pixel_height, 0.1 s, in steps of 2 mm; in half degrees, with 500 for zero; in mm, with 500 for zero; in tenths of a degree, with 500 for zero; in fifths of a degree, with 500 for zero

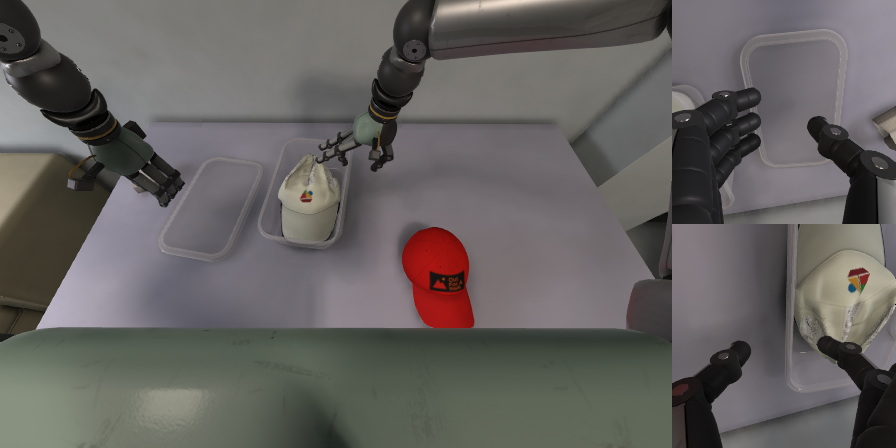R 61 470 443, -21 98 3, -98 -21 4, 58, tips 0 -39 145, 23 102 129, 0 37 147, -23 99 133. L -380 430 332, -1 100 0, -94 -1 34, 41, tips 0 30 145, 23 -28 147, 0 -28 147, -23 -28 147. Base. Head 0 60. Camera 1414, 0 87 50, 100 0 0

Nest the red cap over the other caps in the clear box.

R377175472499497494501t500500500i500501500m500500500r500504496 L156188492500500500499t500500501i500501500m500501500r500501500 B500500500
